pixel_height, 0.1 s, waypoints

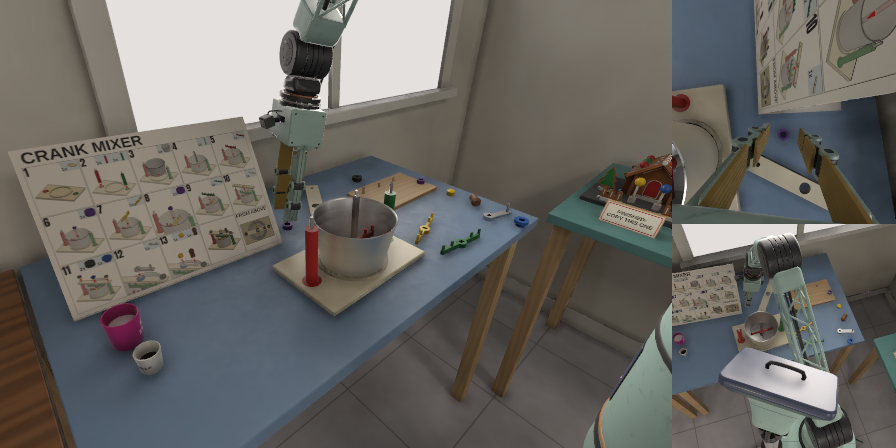R -110 423 801, -15 99 -8, -47 0 88, 57. Base. Camera 488, 2 51 86, 100 -3 0

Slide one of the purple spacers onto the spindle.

R285215035501500500500 B500501500
